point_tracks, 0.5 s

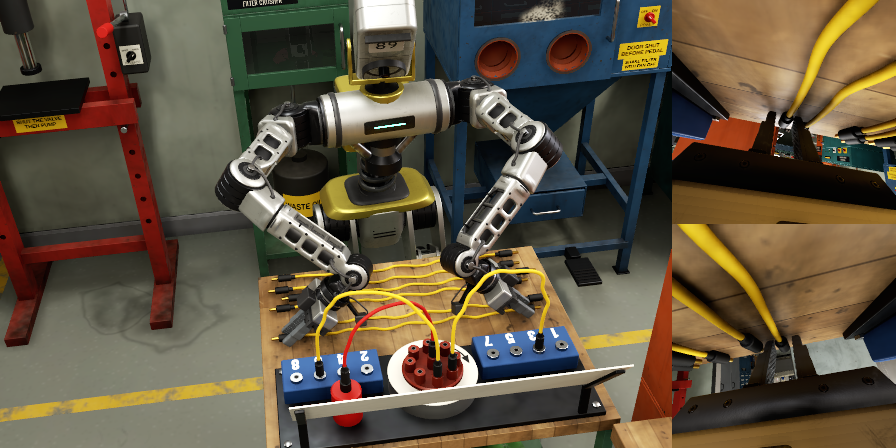R -98 232 1668, -66 65 37, 12 57 -81, 24. L 402 176 1696, 74 49 46, -12 -58 81, 24. Base. Camera 1168, -6 -81 -58
0: (326.0, 298.4, 1.624)
1: (287.5, 326.8, 1.685)
2: (288.9, 341.2, 1.650)
10: (487.1, 279.7, 1.641)
11: (520.9, 299.0, 1.714)
12: (527.2, 312.5, 1.678)
base: (0.000, 0.000, 0.000)

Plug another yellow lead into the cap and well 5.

0: (326.0, 298.7, 1.624)
1: (287.9, 330.8, 1.676)
2: (288.6, 337.7, 1.659)
10: (487.1, 280.0, 1.642)
11: (522.6, 303.0, 1.705)
12: (525.5, 309.2, 1.688)
